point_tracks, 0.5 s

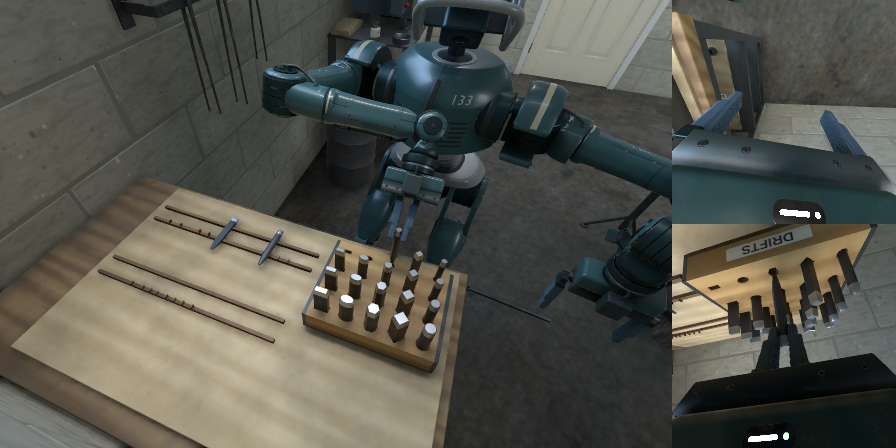R 123 19 657, -27 96 8, 93 28 -23, 13. L 439 168 599, -1 67 74, 85 40 -35, 110. Base. Camera 664, 1 -67 -74
0: (415.2, 173.3, 0.648)
1: (389.2, 230.1, 0.661)
2: (405.7, 235.0, 0.653)
10: (623.7, 280.0, 0.510)
11: (621.6, 335.4, 0.576)
12: (541.4, 299.2, 0.622)
base: (0.000, 0.000, 0.000)

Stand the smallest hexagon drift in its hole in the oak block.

0: (411.9, 187.5, 0.675)
1: (389.8, 242.7, 0.686)
2: (399.3, 245.6, 0.682)
10: (623.8, 279.9, 0.510)
11: (621.6, 335.3, 0.577)
12: (541.5, 299.1, 0.622)
